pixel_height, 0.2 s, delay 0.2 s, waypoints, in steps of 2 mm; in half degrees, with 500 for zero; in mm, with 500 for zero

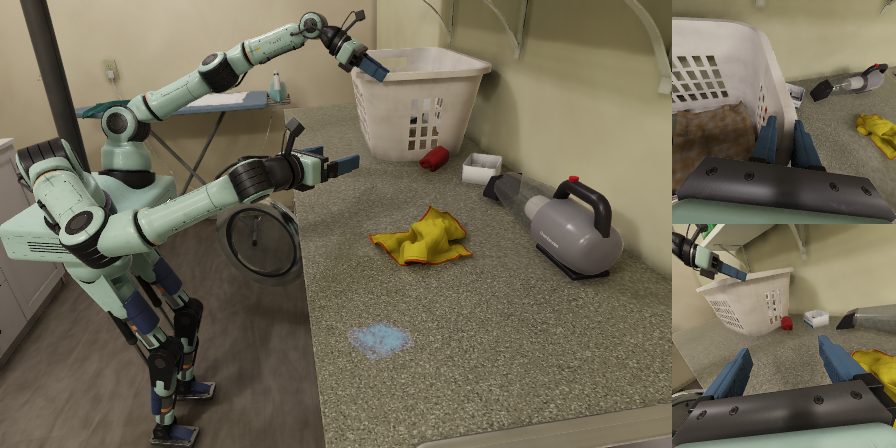R -14 301 869, 66 9 74, 75 0 -66, 92. L 116 189 1202, 80 55 -23, -30 2 -95, 23. Camera 1365, -2 47 88, 100 4 0

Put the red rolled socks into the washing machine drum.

R335157531 L380075588498502501478
